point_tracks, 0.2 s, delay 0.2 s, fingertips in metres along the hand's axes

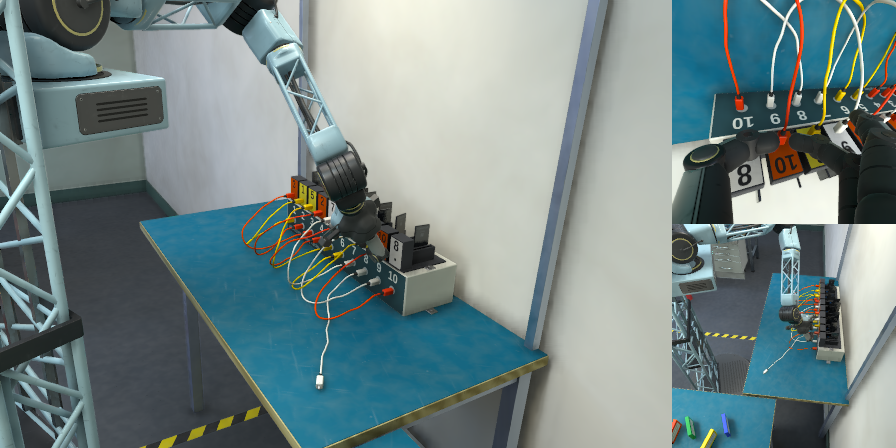R 75 60 1341, 23 56 79, -58 -57 58, 10, tips 0 -18 158, 30 94 176, 0 16 161, -30 95 176. Camera 1493, 4 -93 -37
0: (356.2, 219.6, 1.245)
1: (370.0, 251.6, 1.332)
2: (362.3, 244.2, 1.349)
3 thumb: (0.000, -0.018, 0.158)
4 index: (0.030, 0.094, 0.176)
5 middle: (0.000, 0.016, 0.161)
6 ring: (-0.030, 0.095, 0.176)

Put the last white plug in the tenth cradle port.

0: (345.6, 218.5, 1.216)
1: (365.5, 255.4, 1.288)
2: (359.5, 246.4, 1.312)
3 thumb: (0.000, -0.020, 0.158)
4 index: (0.030, 0.122, 0.160)
5 middle: (0.000, 0.017, 0.160)
6 ring: (-0.030, 0.119, 0.162)
